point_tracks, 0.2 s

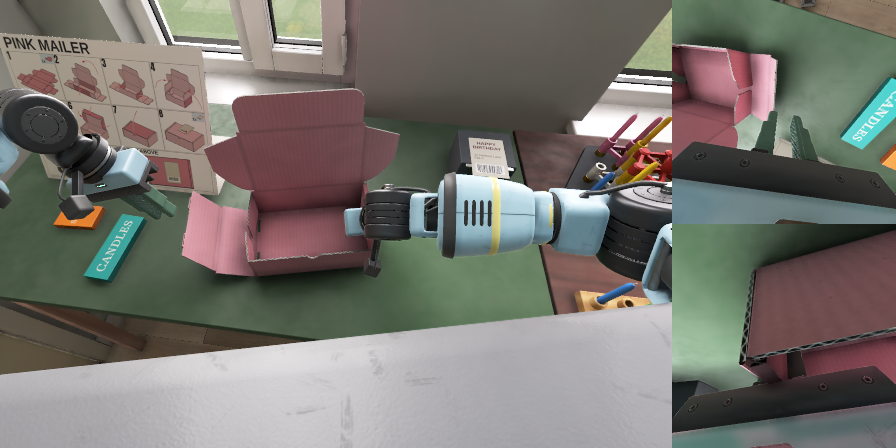R 67 0 690, -5 6 100, -99 9 -6, 9. L -303 -24 565, 30 49 82, -95 13 28, 20. Base. Head -6 58. Camera 604, 0 -54 -84
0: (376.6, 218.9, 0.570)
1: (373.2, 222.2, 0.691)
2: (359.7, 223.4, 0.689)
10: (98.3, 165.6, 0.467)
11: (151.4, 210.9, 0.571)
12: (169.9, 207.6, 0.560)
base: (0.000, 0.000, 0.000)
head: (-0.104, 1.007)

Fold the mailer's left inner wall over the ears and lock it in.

0: (376.7, 220.4, 0.576)
1: (371.7, 223.1, 0.697)
2: (362.4, 223.9, 0.696)
10: (100.7, 181.1, 0.494)
11: (154.2, 221.7, 0.596)
12: (171.6, 216.0, 0.586)
